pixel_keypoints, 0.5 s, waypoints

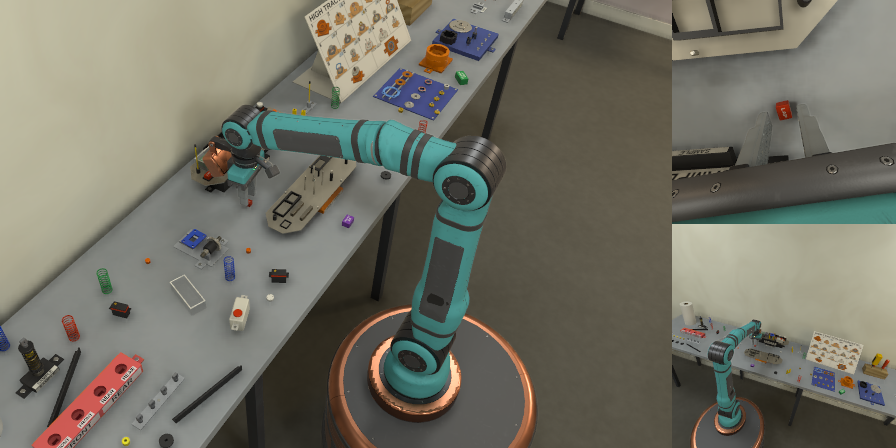R -227 -72 1745, -6 68 73, -38 66 -65, 30. Camera 2125, 6 -68 -73

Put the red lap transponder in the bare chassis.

R410411506416454506407472506
